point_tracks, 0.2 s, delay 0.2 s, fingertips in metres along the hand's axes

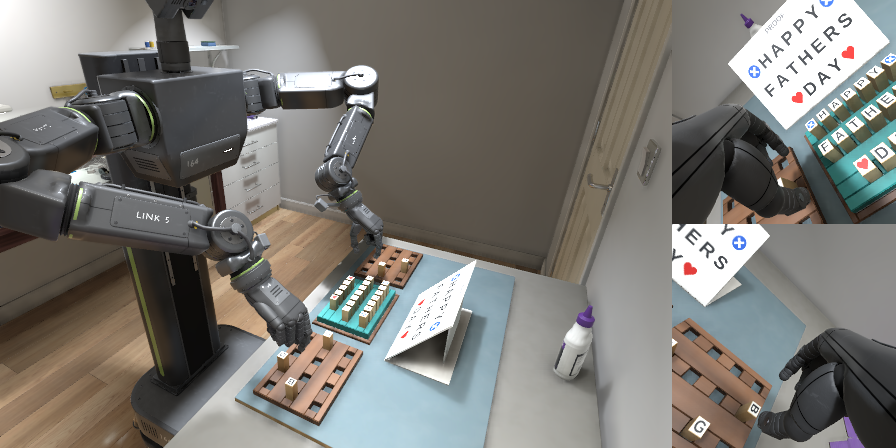R -77 191 634, -1 89 45, 89 21 -41, 22, tips 12 15 104, 12 63 105, 6 36 62, -8 34 55, -18 33 50. L 73 67 933, -1 89 45, -90 -21 39, 23, tips 12 -15 104, 13 -64 105, 5 -36 62, -9 -34 54, -18 -33 48. Base. Camera 588, 1 -89 -45
0: (284.2, 278.6, 0.580)
1: (277.3, 334.9, 0.643)
2: (298.9, 343.5, 0.626)
3 thumb: (0.012, 0.015, 0.104)
4 index: (0.012, 0.063, 0.105)
5 middle: (0.006, 0.036, 0.062)
6 ring: (-0.008, 0.034, 0.055)
7 little: (-0.018, 0.033, 0.050)
10: (367.8, 205.5, 0.879)
11: (357.3, 248.9, 0.942)
12: (373.7, 253.0, 0.925)
13 thumb: (0.012, -0.015, 0.104)
14 index: (0.013, -0.064, 0.105)
15 middle: (0.005, -0.036, 0.062)
16 ring: (-0.009, -0.034, 0.054)
17 little: (-0.018, -0.033, 0.048)
base: (0.000, 0.000, 0.000)

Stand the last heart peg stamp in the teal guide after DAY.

0: (284.2, 278.5, 0.581)
1: (277.3, 334.8, 0.644)
2: (298.9, 343.4, 0.626)
3 thumb: (0.013, 0.015, 0.104)
4 index: (0.013, 0.063, 0.105)
10: (394.3, 179.7, 0.976)
11: (383.1, 220.6, 1.039)
12: (398.4, 224.0, 1.022)
13 thumb: (0.013, -0.016, 0.104)
14 index: (0.013, -0.063, 0.105)
16 ring: (-0.009, -0.034, 0.056)
17 little: (-0.018, -0.033, 0.050)
